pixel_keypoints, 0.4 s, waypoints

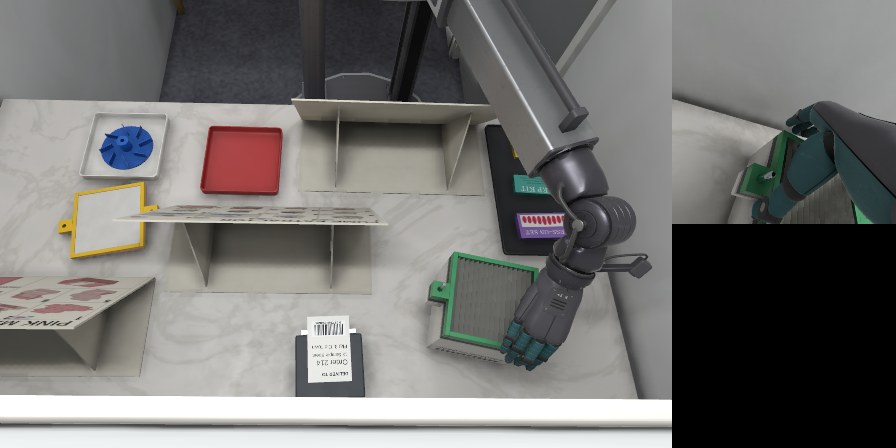R 330 176 753, 3 40 92, -39 85 -35, 93, tips 15 -14 120, 21 107 118, 4 107 122, -12 109 117, -28 103 97. Base. Camera 902, 3 -40 -92

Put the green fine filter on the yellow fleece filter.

R728634500703612499689703501t500501500i500491503m500492501r500488502l500492505 B500500500
